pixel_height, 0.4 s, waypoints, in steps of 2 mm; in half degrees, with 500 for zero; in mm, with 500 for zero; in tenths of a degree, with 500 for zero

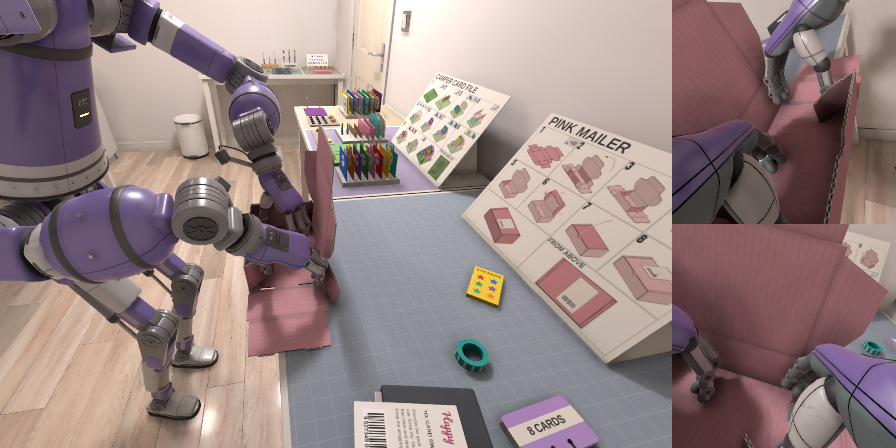R -73 400 433, -3 94 33, 100 0 7, 73, tips 16 3 125, 21 93 125, 3 91 125, -13 94 121. L -119 411 562, -16 99 0, -80 -13 58, 75, tips 15 -1 124, 21 -93 125, 4 -88 125, -12 -96 122. Base. Camera 1214, 2 56 83, 100 -3 0

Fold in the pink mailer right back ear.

R292275408493498499506t501497500i499500500m502505500r500501500 L275237394502501506511t500500500i500500500m502479501r500502500 B500500500
